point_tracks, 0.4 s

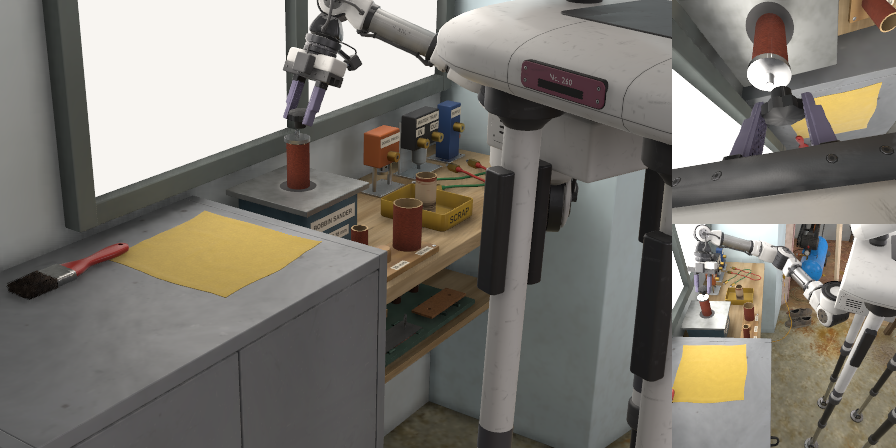R -69 -202 1975, -32 95 6, 76 29 -59, 38. Base. Camera 815, 0 -93 -37
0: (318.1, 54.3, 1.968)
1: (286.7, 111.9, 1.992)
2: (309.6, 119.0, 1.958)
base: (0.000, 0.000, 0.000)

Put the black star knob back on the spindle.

0: (316.0, 53.7, 1.988)
1: (286.3, 111.4, 2.001)
2: (305.0, 116.0, 1.970)
